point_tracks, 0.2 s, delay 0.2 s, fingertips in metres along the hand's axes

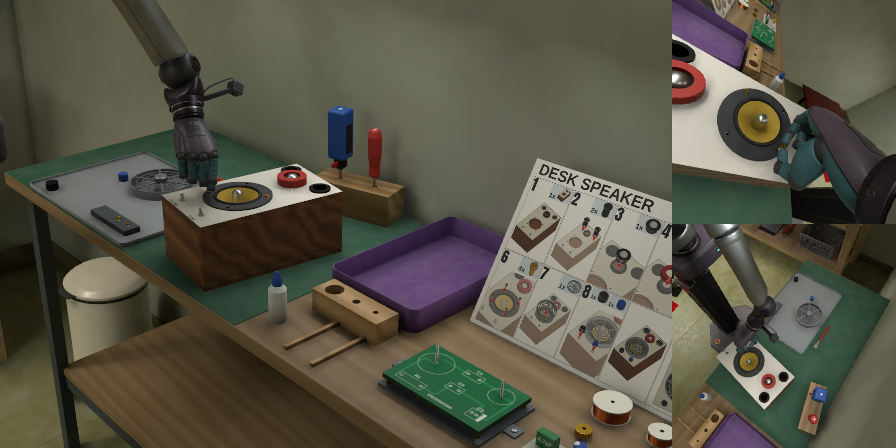R -244 -64 1721, 1 92 39, 35 36 -87, 1, tips 18 34 107, 19 56 108, 7 43 73, -10 40 65, -21 39 59. Base. Camera 821, 1 -90 -43
0: (202.3, 128.4, 1.674)
1: (205.1, 187.5, 1.730)
2: (207.5, 191.1, 1.712)
3 thumb: (0.018, 0.034, 0.107)
4 index: (0.019, 0.056, 0.108)
5 middle: (0.007, 0.043, 0.073)
6 ring: (-0.010, 0.040, 0.065)
7 little: (-0.021, 0.039, 0.059)
base: (0.000, 0.000, 0.000)

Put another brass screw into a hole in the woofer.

0: (202.5, 130.3, 1.676)
1: (205.4, 189.4, 1.731)
2: (207.7, 192.9, 1.714)
4 index: (0.019, 0.055, 0.108)
